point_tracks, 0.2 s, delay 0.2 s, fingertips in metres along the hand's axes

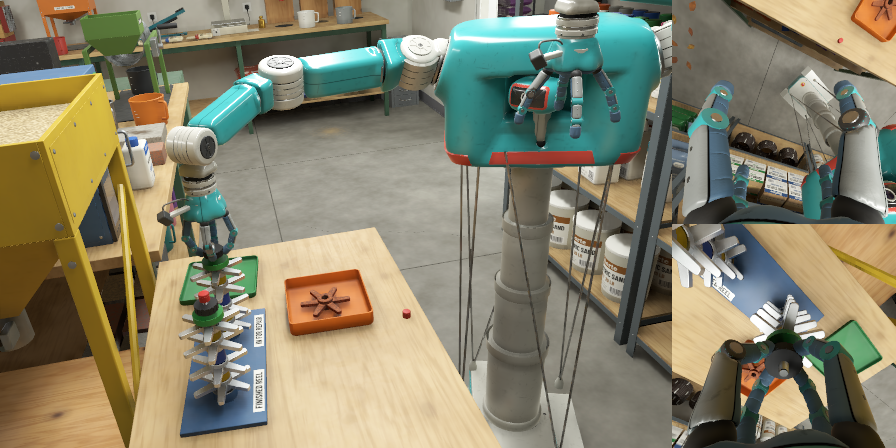R -240 51 1109, 8 89 45, -10 -44 89, 30, tips 0 -23 122, 22 0 122, 0 21 123, -21 0 123. L 373 -173 915, 8 89 46, -98 -1 19, 126, tips 0 73 123, 73 0 123, 0 -73 123, -73 0 123. Base. Camera 1597, -8 -89 -46
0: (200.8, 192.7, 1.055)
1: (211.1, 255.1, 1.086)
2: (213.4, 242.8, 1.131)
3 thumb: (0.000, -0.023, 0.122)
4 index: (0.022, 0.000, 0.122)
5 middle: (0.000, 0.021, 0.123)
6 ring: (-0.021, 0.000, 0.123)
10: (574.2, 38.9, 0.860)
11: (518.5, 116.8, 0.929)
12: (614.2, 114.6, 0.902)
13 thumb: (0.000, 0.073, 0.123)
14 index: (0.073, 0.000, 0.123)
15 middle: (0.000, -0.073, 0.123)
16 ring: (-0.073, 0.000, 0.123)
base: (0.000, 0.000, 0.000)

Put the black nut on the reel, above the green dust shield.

0: (200.3, 193.1, 1.055)
1: (208.2, 253.6, 1.093)
2: (215.3, 244.7, 1.124)
3 thumb: (0.000, -0.006, 0.114)
4 index: (0.000, 0.002, 0.110)
5 middle: (0.001, -0.002, 0.111)
6 ring: (0.002, 0.002, 0.111)
10: (573.8, 39.0, 0.860)
11: (518.1, 116.9, 0.929)
12: (613.9, 114.7, 0.901)
